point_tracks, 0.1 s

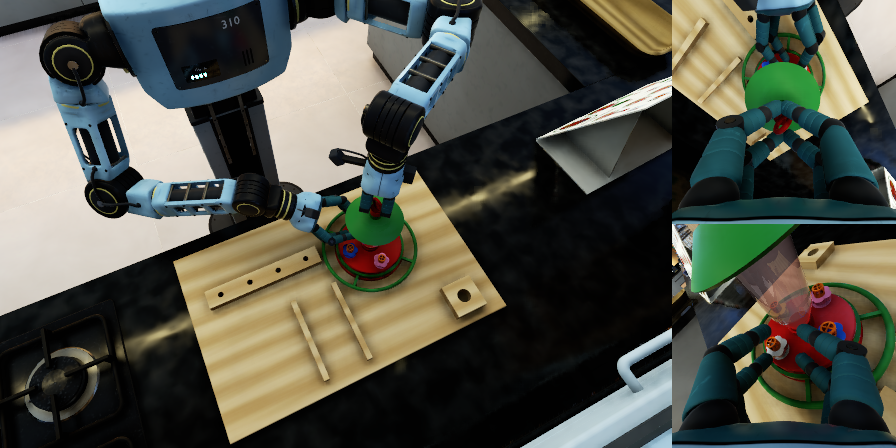R 29 1 905, 90 27 36, -29 96 1, 25, tips 19 -21 131, 19 21 131, -19 21 131, -19 -21 131. L 77 -39 765, -1 46 89, 26 -86 44, 0, tips 19 2 129, 19 -8 131, -19 -6 130, -19 5 130. Base. Camera 880, 1 -46 -89
0: (297.0, 208.1, 0.863)
1: (351.2, 213.5, 0.905)
2: (345.2, 233.5, 0.906)
3: (0.019, -0.021, 0.131)
4: (0.019, 0.021, 0.131)
5: (-0.019, 0.021, 0.131)
6: (-0.019, -0.021, 0.131)
10: (384.4, 163.5, 0.659)
11: (378.2, 197.0, 0.770)
12: (375.8, 206.1, 0.761)
13: (0.019, 0.002, 0.129)
14: (0.019, -0.008, 0.131)
15: (-0.019, -0.006, 0.130)
16: (-0.019, 0.005, 0.130)
base: (0.000, 0.000, 0.000)

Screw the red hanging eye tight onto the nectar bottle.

0: (297.3, 209.9, 0.866)
1: (351.1, 215.3, 0.910)
2: (345.0, 235.3, 0.910)
4: (0.019, 0.021, 0.132)
5: (-0.019, 0.040, 0.134)
6: (-0.019, -0.022, 0.131)
10: (385.6, 159.0, 0.646)
11: (378.5, 193.6, 0.757)
12: (377.2, 203.0, 0.748)
13: (0.019, -0.007, 0.125)
14: (0.019, 0.010, 0.121)
15: (-0.019, 0.012, 0.122)
16: (-0.019, -0.012, 0.122)
